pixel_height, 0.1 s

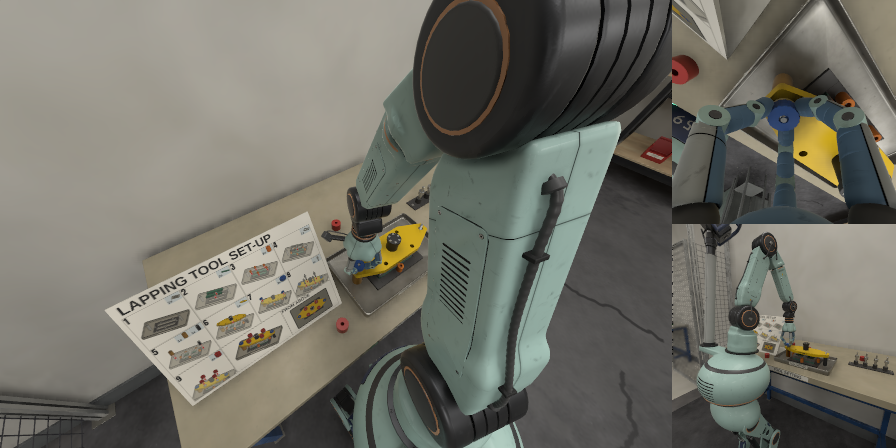R 65 597 349, 0 100 1, 64 -1 77, 23, tips 0 -19 146, 16 11 146, -16 12 146. Base. Camera 694, 0 77 64, 100 0 0

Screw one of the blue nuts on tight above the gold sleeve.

R358264099500553500496t500530482i465478470m532477471 B500500500
